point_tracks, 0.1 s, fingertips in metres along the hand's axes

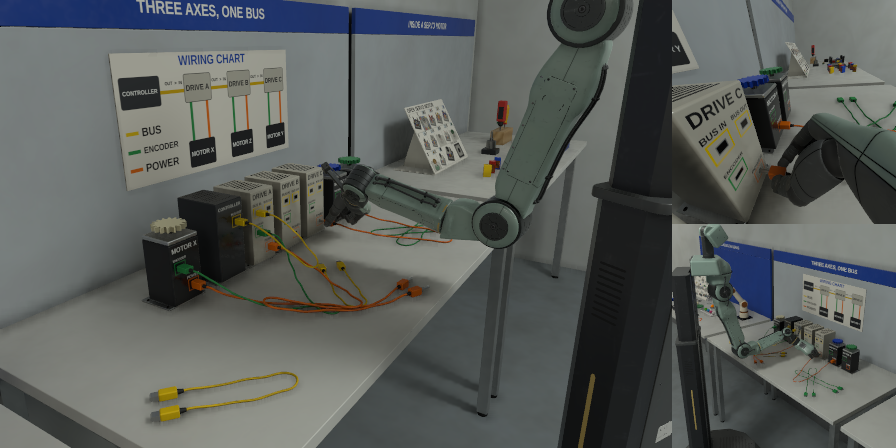R -10 -10 1496, -55 58 60, 56 -27 78, 3, tips 20 40 148, 21 70 150, 8 54 76, -13 51 68. Base. Camera 521, 0 -95 -32
0: (356.0, 193.2, 1.424)
1: (329.2, 220.4, 1.487)
2: (333.9, 218.3, 1.505)
3 thumb: (0.020, 0.040, 0.148)
4 index: (0.021, 0.070, 0.150)
5 middle: (0.008, 0.054, 0.076)
6 ring: (-0.013, 0.051, 0.068)
base: (0.000, 0.000, 0.000)

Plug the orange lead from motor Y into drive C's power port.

0: (351.7, 193.1, 1.426)
1: (326.0, 219.8, 1.493)
2: (330.3, 218.0, 1.508)
3 thumb: (0.024, 0.061, 0.141)
4 index: (0.025, 0.048, 0.142)
5 middle: (0.008, 0.054, 0.077)
6 ring: (-0.013, 0.051, 0.067)
